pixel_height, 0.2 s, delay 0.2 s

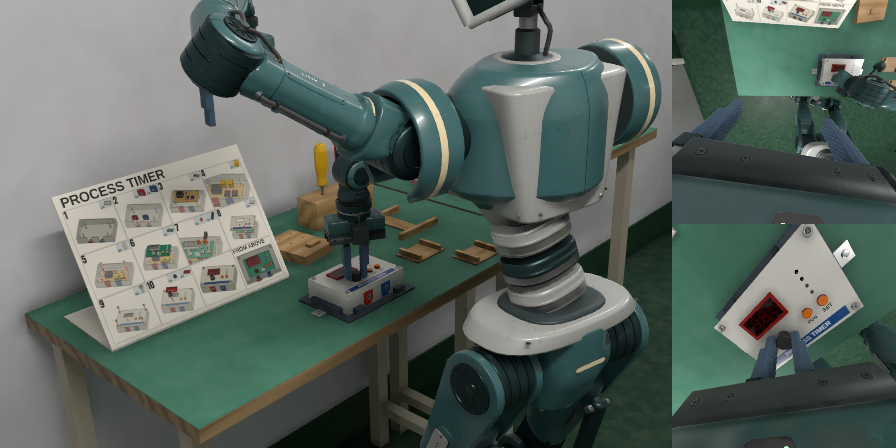R 6 752 1556, -1 100 0, 97 1 26, 21. L -168 379 1406, 0 100 0, 84 0 54, 110. Base. Camera 818, -2 38 92, 100 4 0

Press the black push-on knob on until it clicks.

R355271066500500500539 L243111438 B500500500
